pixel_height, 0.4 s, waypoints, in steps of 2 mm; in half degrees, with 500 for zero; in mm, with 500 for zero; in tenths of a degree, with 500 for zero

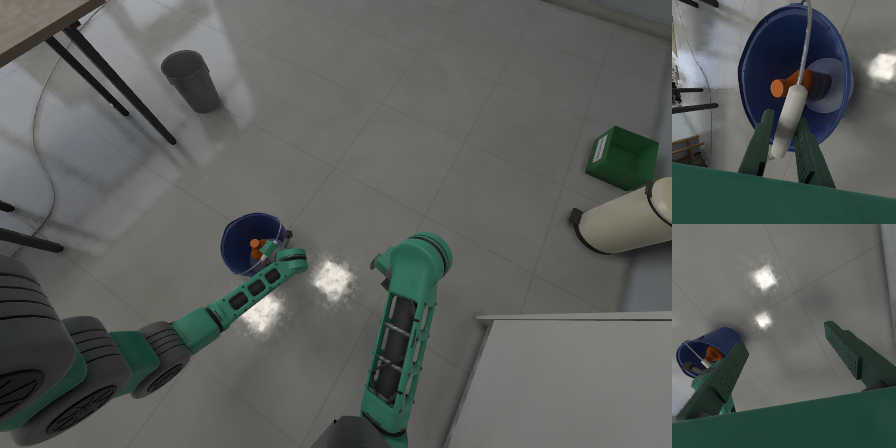R 141 642 91, 0 100 0, 69 0 -73, 104. L -266 913 246, -56 75 36, 63 67 -39, 26. Base. Camera 1247, 0 93 36, 100 0 0

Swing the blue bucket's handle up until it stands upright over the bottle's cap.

R389280302 L253240182489500482492 B499500500
